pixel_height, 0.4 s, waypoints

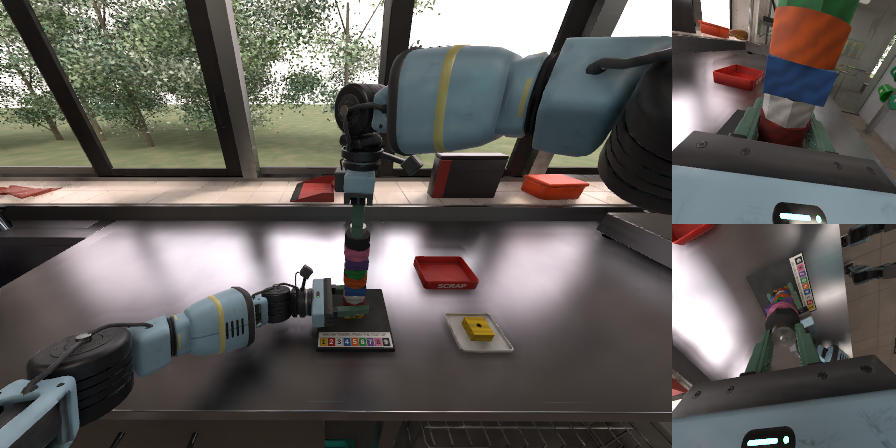R 43 230 384, 0 100 0, -14 0 -99, 31. L 63 441 386, 100 0 6, 6 0 -100, 51. Base. Camera 512, 0 50 86, 100 0 0

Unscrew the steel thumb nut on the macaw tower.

R357226282500401500470 L361298071500500500490
